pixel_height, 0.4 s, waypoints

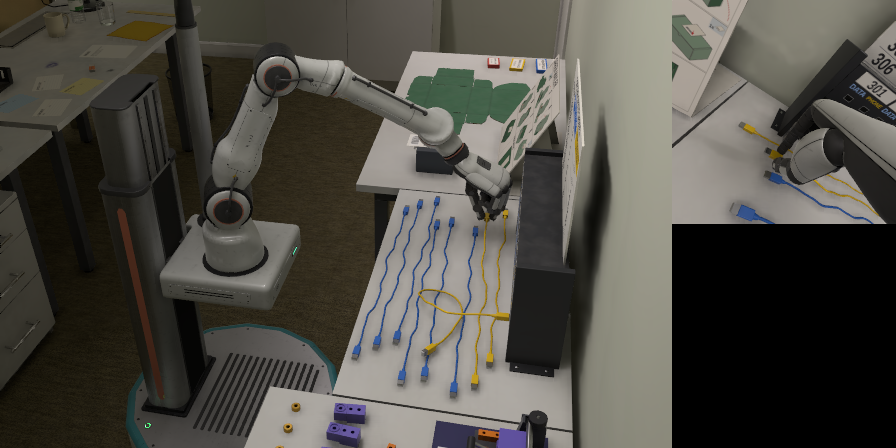R 359 1089 1681, 4 100 6, 97 -3 -26, 0, tips 21 51 177, 23 80 178, 9 63 89, -14 60 80, -31 59 73. Base. Camera 1144, -2 55 83, 100 3 0

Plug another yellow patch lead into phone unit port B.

R444192148503554497501t502521493i503481493m500500499r500501499l500500500 B500500500
